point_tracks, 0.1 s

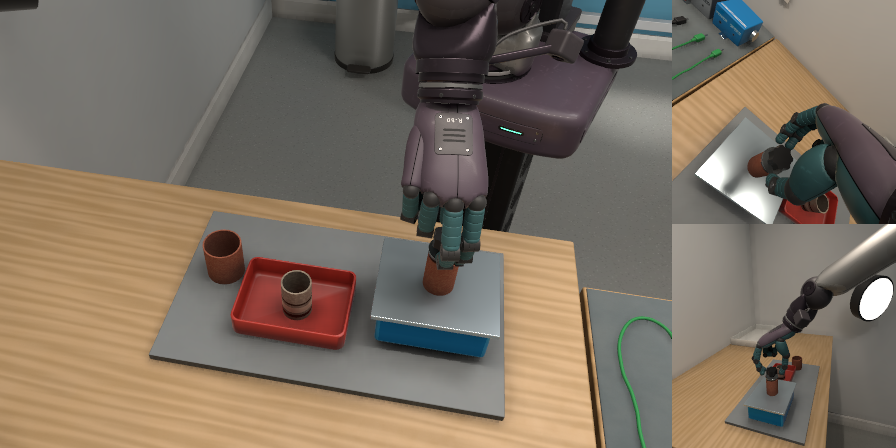R 116 11 632, -2 68 74, -5 73 -68, 39, tips 15 20 124, 24 74 125, 6 74 125, -10 40 66, -21 39 60. Camera 609, 2 -69 -72
0: (469.2, 142.8, 0.543)
1: (446.5, 212.9, 0.651)
2: (451.0, 255.8, 0.612)
3: (0.015, 0.020, 0.124)
4: (0.024, 0.074, 0.125)
5: (0.006, 0.074, 0.125)
6: (-0.010, 0.040, 0.066)
7: (-0.021, 0.039, 0.060)

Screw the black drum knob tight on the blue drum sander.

0: (469.8, 142.0, 0.542)
1: (436.4, 214.2, 0.648)
2: (462.2, 255.3, 0.610)
3: (0.015, 0.019, 0.124)
4: (0.023, 0.074, 0.125)
6: (-0.010, 0.040, 0.065)
